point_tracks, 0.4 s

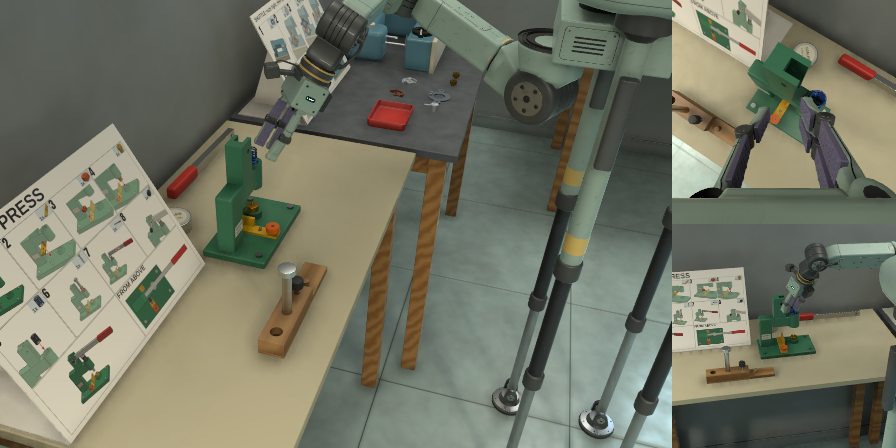R -117 -143 1238, -52 77 37, -27 -56 79, 41. Base. Camera 788, 4 -82 -57
0: (303.7, 88.8, 1.193)
1: (274.1, 152.3, 1.214)
2: (267.7, 136.8, 1.261)
base: (0.000, 0.000, 0.000)

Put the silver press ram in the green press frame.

0: (330.7, 115.4, 1.146)
1: (301.3, 182.2, 1.163)
2: (291.0, 164.9, 1.210)
base: (0.000, 0.000, -0.001)
